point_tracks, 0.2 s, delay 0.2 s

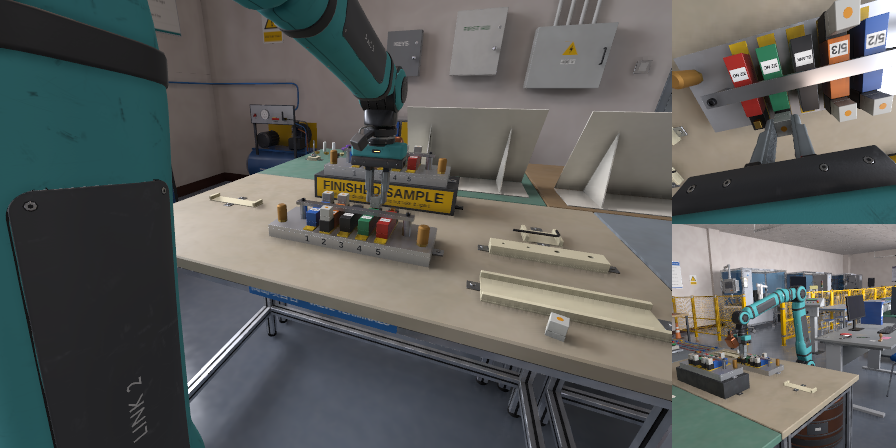R 93 -62 699, 0 92 40, -92 -15 35, 21. Base. Camera 1107, 1 -92 -39
0: (378.6, 142.0, 0.651)
1: (384.4, 196.9, 0.691)
2: (367.0, 194.8, 0.706)
base: (0.000, 0.000, 0.000)

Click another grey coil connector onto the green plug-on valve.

0: (379.0, 138.5, 0.649)
1: (380.0, 193.5, 0.691)
2: (371.8, 192.2, 0.700)
